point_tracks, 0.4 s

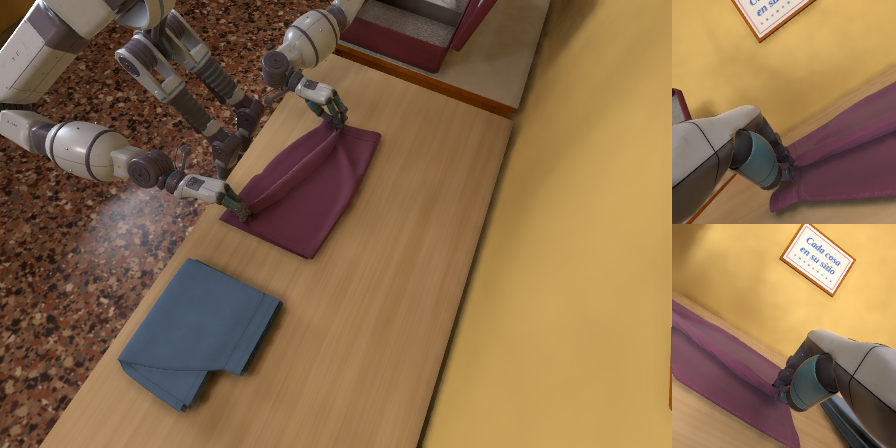R -263 -31 938, 55 55 62, 73 5 -69, 0, tips 22 46 154, 31 64 155, 11 62 155. L 9 -329 1092, 55 56 62, -73 -5 69, 0, tips 23 -43 154, 30 -62 155, 10 -60 154. Base. Camera 1699, 5 -40 -91
0: (206.8, 185.0, 0.863)
1: (238.8, 211.8, 0.945)
2: (242.6, 212.0, 0.931)
3: (0.022, 0.046, 0.154)
4: (0.031, 0.064, 0.155)
5: (0.011, 0.062, 0.155)
10: (316.2, 91.8, 1.018)
11: (335.5, 122.0, 1.099)
12: (340.0, 121.0, 1.085)
13: (0.023, -0.043, 0.154)
14: (0.030, -0.062, 0.155)
15: (0.010, -0.060, 0.154)
base: (0.000, 0.000, 0.000)

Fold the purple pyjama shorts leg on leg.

0: (203.3, 185.0, 0.868)
1: (235.4, 211.7, 0.949)
2: (239.2, 211.9, 0.935)
3: (0.026, 0.086, 0.135)
4: (0.028, 0.036, 0.142)
5: (0.008, 0.048, 0.147)
10: (313.3, 90.5, 1.019)
11: (332.7, 120.8, 1.100)
12: (337.2, 119.8, 1.086)
13: (0.027, -0.085, 0.136)
14: (0.028, -0.035, 0.142)
15: (0.007, -0.048, 0.147)
